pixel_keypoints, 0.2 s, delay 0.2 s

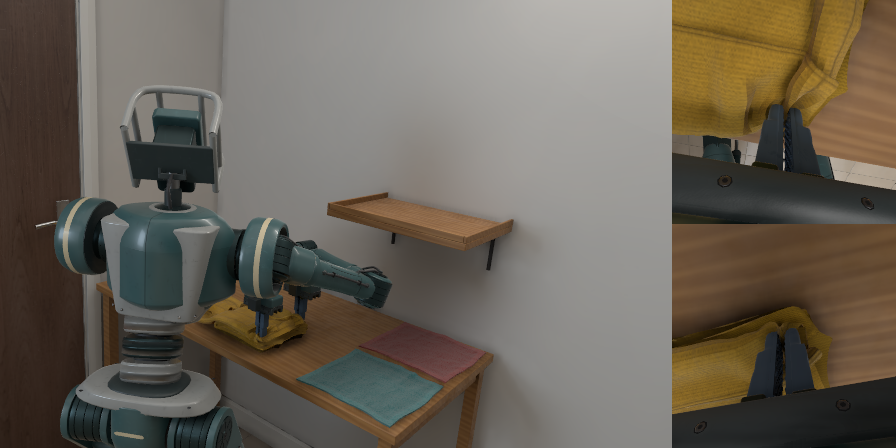R -111 282 1706, -9 97 24, 79 22 -58, 5. L -212 306 1585, -9 96 25, 78 22 -58, 4. Base. Camera 754, 8 -97 -24

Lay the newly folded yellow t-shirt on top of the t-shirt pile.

R466581500461635499465637502 L427601500427661502423659499 B500500500
